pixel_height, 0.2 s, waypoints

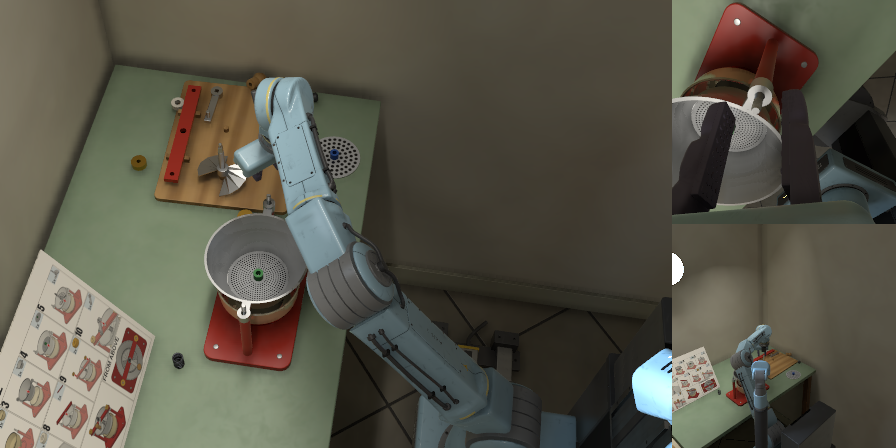R -52 1238 933, -10 98 14, 80 -1 60, 32. Base. Camera 1473, 4 84 55, 100 -4 0

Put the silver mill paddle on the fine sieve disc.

R274163234500500500500 B499447500
